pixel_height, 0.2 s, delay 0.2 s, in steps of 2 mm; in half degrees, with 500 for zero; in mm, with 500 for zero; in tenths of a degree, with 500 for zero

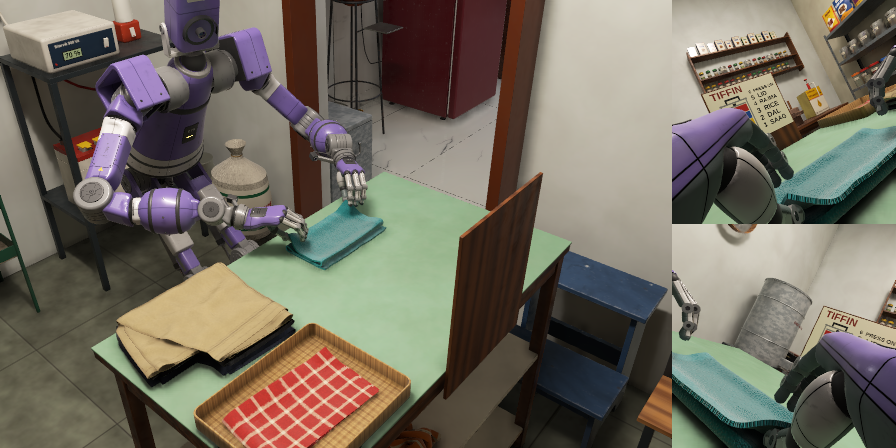R -115 917 1378, 66 75 4, 74 -64 -20, 26, tips 15 26 124, 21 68 125, 4 67 125, -13 68 122. L 21 917 1535, 5 75 -66, -31 64 70, 26, tips 15 -26 124, 21 -68 126, 4 -67 125, -12 -68 122. Base. Camera 1766, -1 54 84, 100 2 0

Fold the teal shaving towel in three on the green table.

R289228428502500502499t500500501i500500500m500500500r501500500 L341197427502500501501t500500500i500500500m500500499r500500500
